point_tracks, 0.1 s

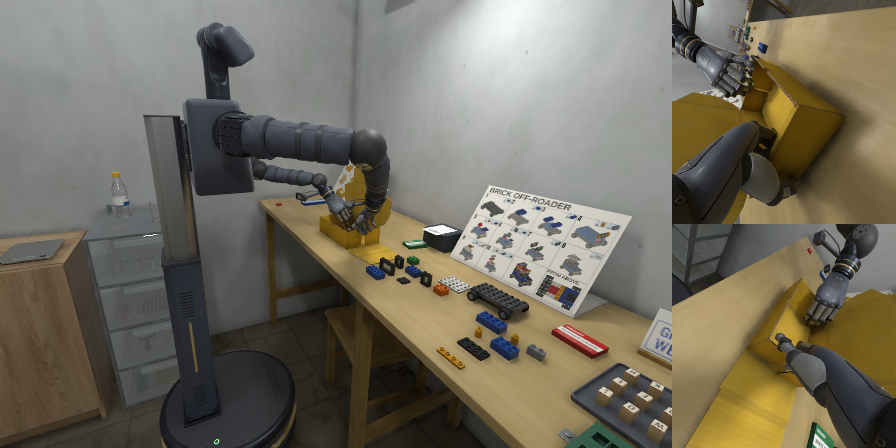R 125 52 1179, 22 93 30, -41 -19 89, 0, tips 64 96 80, 23 80 105, 5 84 111, -13 79 106, -31 68 91. L 30 -2 1422, 39 78 50, -42 -33 84, 34, tips 16 -23 124, 21 -74 125, 4 -70 124, -12 -68 122, -28 -71 109. Base. Camera 477, 3 -95 -32
0: (361.6, 206.8, 1.143)
1: (369.1, 237.2, 1.170)
2: (366.5, 236.0, 1.188)
3: (0.064, 0.096, 0.080)
4: (0.023, 0.080, 0.105)
5: (0.005, 0.084, 0.111)
6: (-0.013, 0.079, 0.106)
7: (-0.031, 0.068, 0.091)
10: (331.3, 201.3, 1.362)
11: (339.0, 220.6, 1.445)
12: (344.2, 224.6, 1.399)
13: (0.016, -0.023, 0.124)
14: (0.021, -0.074, 0.125)
15: (0.004, -0.070, 0.124)
16: (-0.012, -0.068, 0.122)
17: (-0.028, -0.071, 0.109)
base: (0.000, 0.000, 0.000)

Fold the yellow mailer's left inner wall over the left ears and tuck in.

0: (361.3, 210.8, 1.147)
1: (369.1, 241.3, 1.169)
2: (366.4, 240.2, 1.187)
3: (0.065, 0.096, 0.080)
4: (0.025, 0.078, 0.106)
5: (0.003, 0.090, 0.114)
6: (-0.013, 0.078, 0.106)
10: (331.3, 202.3, 1.366)
11: (339.6, 221.4, 1.447)
12: (344.2, 224.9, 1.406)
13: (0.015, -0.026, 0.123)
14: (0.021, -0.069, 0.125)
15: (0.004, -0.069, 0.125)
16: (-0.012, -0.067, 0.122)
17: (-0.027, -0.068, 0.109)
